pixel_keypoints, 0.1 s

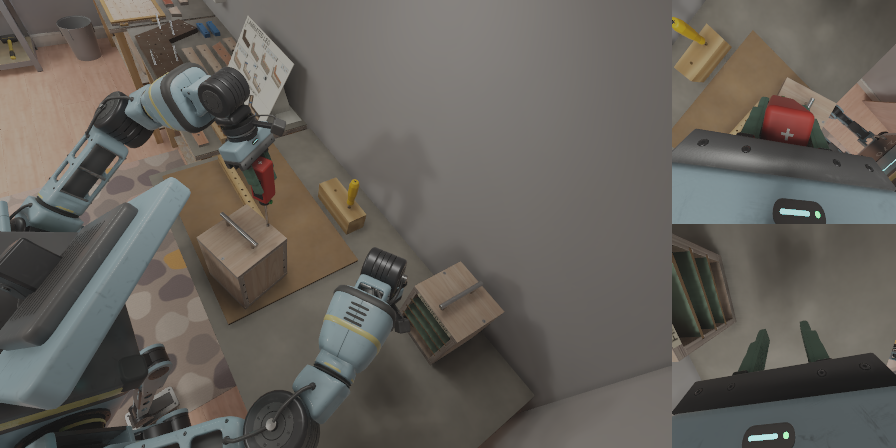R 85 229 801, -2 69 73, -76 46 -46, 44. L -160 -95 775, 21 70 68, -46 69 -56, 42. Base. Camera 944, 11 -60 -79

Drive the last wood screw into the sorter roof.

R541604502545634501525658501 L410372513422451516436430509 B500500500
